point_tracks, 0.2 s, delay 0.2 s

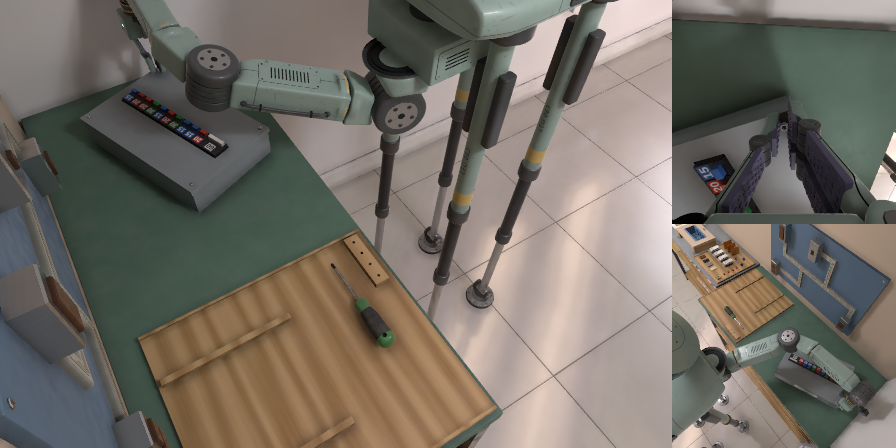R -439 -389 1333, 1 60 80, 84 -44 33, 8. Base. Camera 923, -1 -60 -80
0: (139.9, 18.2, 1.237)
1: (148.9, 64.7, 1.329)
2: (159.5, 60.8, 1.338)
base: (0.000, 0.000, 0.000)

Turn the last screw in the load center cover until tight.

0: (142.3, 18.1, 1.238)
1: (152.9, 61.7, 1.335)
2: (160.1, 63.5, 1.331)
